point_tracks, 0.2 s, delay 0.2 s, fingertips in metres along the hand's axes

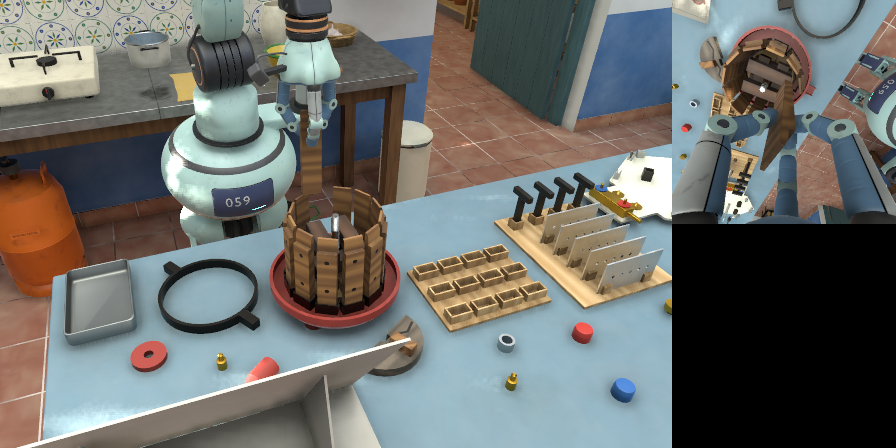R -40 -140 835, 0 83 56, -23 -54 81, 7, tips 0 -15 145, 5 9 142, -5 9 142. Base. Camera 687, 1 -81 -59
0: (306.8, 56.3, 0.768)
1: (310.9, 137.1, 0.824)
2: (307.5, 129.9, 0.846)
3 thumb: (0.000, -0.015, 0.145)
4 index: (0.005, 0.009, 0.142)
5 middle: (-0.005, 0.009, 0.142)
base: (0.000, 0.000, 0.000)

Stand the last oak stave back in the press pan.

0: (312.2, 46.0, 0.814)
1: (319.3, 125.3, 0.863)
2: (309.9, 114.4, 0.900)
3 thumb: (0.000, 0.017, 0.125)
4 index: (-0.021, -0.012, 0.115)
5 middle: (0.022, -0.013, 0.114)
